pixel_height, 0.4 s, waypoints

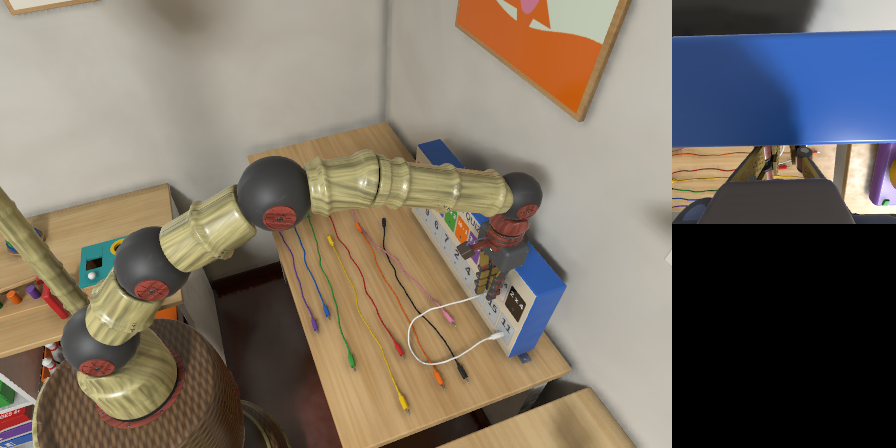R 284 826 573, 2 100 1, 34 0 -94, 11. Camera 989, -4 72 69, 100 6 0

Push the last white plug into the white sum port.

R487288162500500500513
